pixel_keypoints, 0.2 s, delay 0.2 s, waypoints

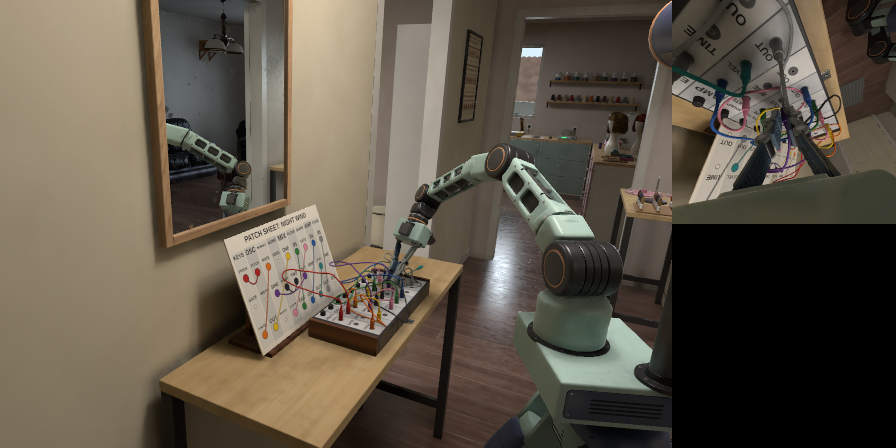R 172 163 1448, -43 89 -16, 70 22 -68, 11. Base. Camera 1450, 3 -96 -28

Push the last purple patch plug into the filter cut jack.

R569532501552581499557585503 B500499500
